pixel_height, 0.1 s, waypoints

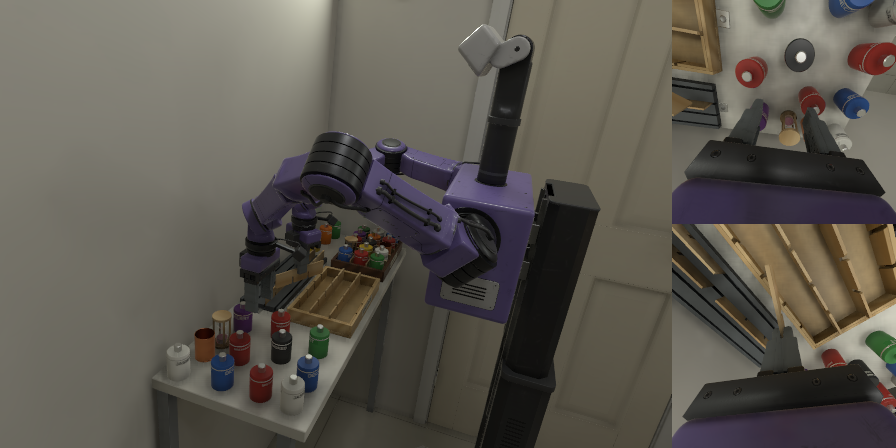R -46 573 1141, 0 100 0, 69 0 -73, 3. L -126 553 925, 0 100 0, -36 0 -93, 57. Base. Camera 677, 3 36 93, 100 -9 0

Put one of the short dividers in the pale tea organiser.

R302268106500514500497 L258299123500500500500 B500500500
